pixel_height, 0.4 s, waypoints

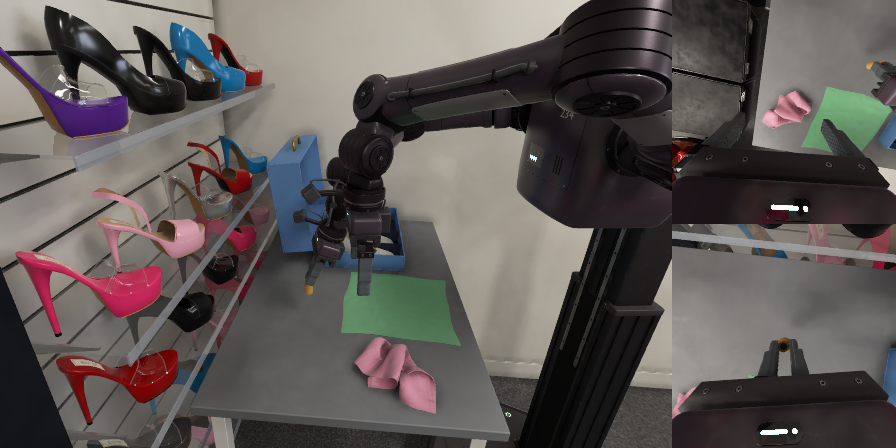R -52 525 816, -37 93 -5, -13 0 99, 15. L 50 354 582, 0 100 0, -5 0 100, 110. Base. Camera 629, 1 42 91, 100 -2 0

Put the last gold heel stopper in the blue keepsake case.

R310277104500500500485 L359267276500500500500 B485469395
